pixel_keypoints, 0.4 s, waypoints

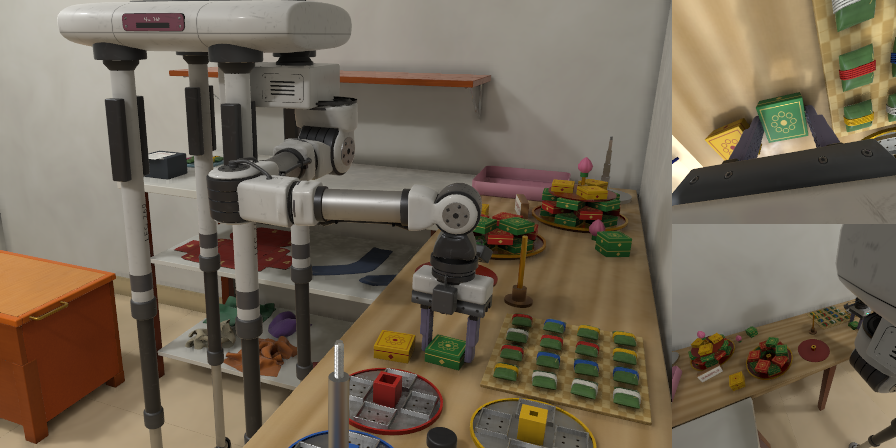R 173 191 926, -1 95 30, 88 15 -45, 58. Base. Camera 479, 1 -95 -30

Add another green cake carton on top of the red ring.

R615567500589667498633683501 B500500500
